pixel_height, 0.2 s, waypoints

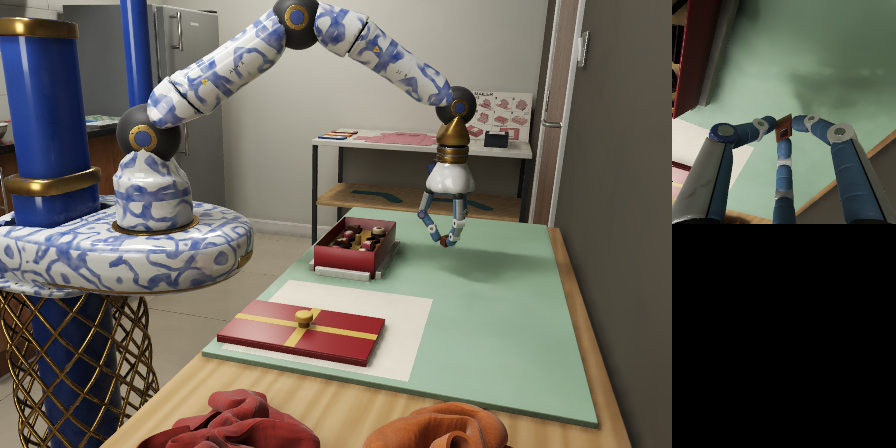R 226 329 1027, 1 100 -1, 95 -1 -30, 21, tips 0 -18 146, 16 9 146, -16 10 146. Base. Camera 424, 1 29 96, 100 -2 0

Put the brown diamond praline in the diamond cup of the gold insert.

R418226099500500500485t500503499i497499499m503497499 B500500500
